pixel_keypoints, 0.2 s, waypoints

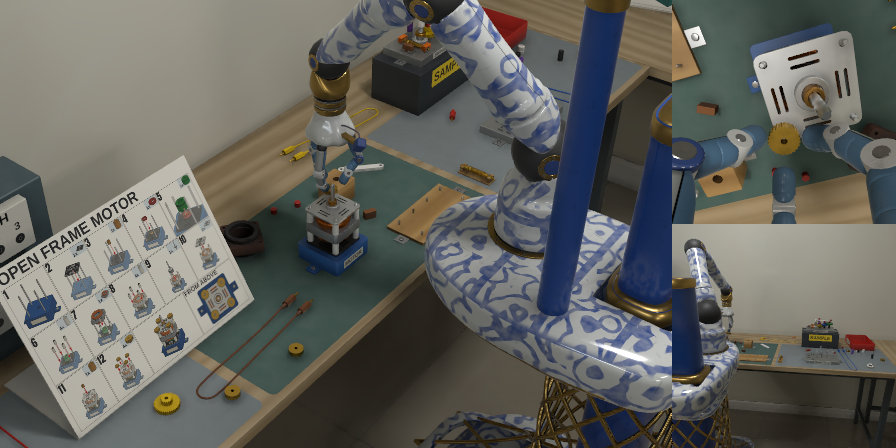R -10 -87 1914, 0 82 57, -99 7 -9, 31, tips 0 -23 147, 20 12 147, -20 12 146. Base. Camera 1257, 0 -79 -61

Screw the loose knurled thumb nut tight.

R494363504508438508480445504i500499499m500500500 B500500500
